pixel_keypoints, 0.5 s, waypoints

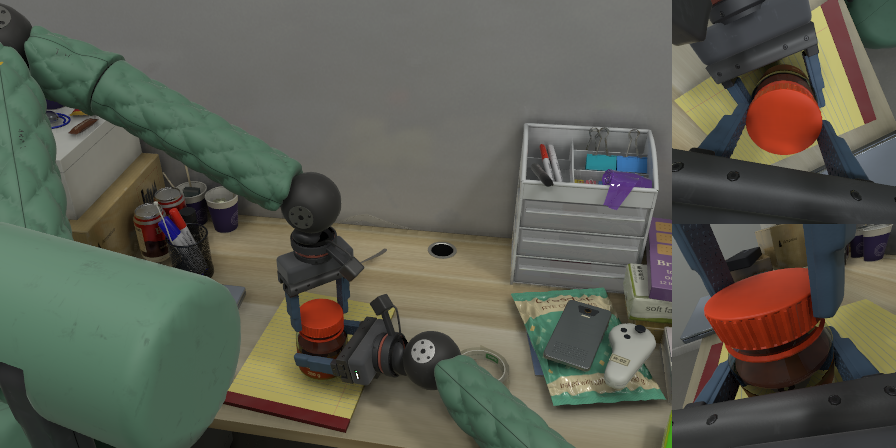R -33 196 1185, -86 -5 51, 46 -51 73, 81. L -26 143 1144, 5 84 55, -88 30 -38, 73. Camera 1616, -5 -84 -55

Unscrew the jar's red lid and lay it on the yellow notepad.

R544690500467702504493650497 L477533496459639497504611496
